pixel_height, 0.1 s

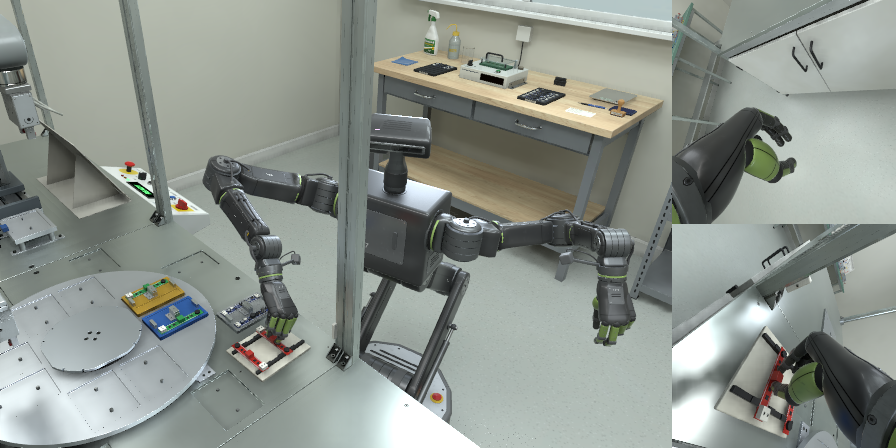R -135 928 992, -29 92 -28, 71 0 -71, 7, tips 15 27 125, 16 55 126, 6 44 74, -10 40 66, -21 39 60. L 642 874 965, 11 97 21, 6 -21 97, 25, tips 15 -27 124, 24 -67 125, 7 -67 126, -10 -40 66, -21 -39 59. Base. Camera 939, 1 52 86, 100 -2 0

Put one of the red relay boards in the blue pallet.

R275336012500500500493t502517495i502487494m500500498r500500498l500500498 L598331065500500500501t500500500i500499499r500500500l500500500
